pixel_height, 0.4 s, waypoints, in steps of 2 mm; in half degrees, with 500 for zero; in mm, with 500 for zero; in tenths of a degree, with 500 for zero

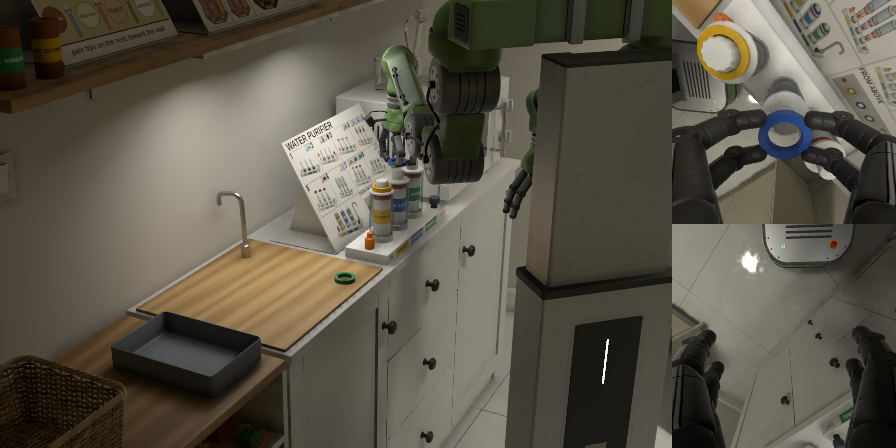R 474 812 2096, 0 100 0, -96 0 -27, 126, tips 18 -74 147, 18 74 147, -18 74 147, -18 -74 147. L 149 754 2241, 0 100 0, -35 0 94, 31, tips 19 24 130, 18 -23 131, -18 -23 130, -18 24 131. Base. Camera 1749, 0 38 93, 100 1 0

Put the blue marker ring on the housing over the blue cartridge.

R538206468 L396173485501500500485t500493497i500512494m500512495r500486494 B500500500
